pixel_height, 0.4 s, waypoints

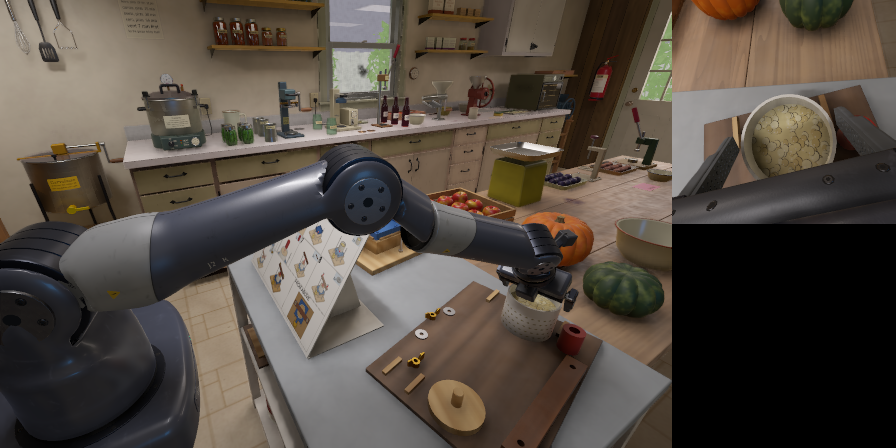R 427 439 558, 48 76 45, 69 0 -73, 110. Base. Camera 541, -1 43 90, 100 1 0

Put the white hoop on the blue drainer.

R533298084500500500500 B500500500
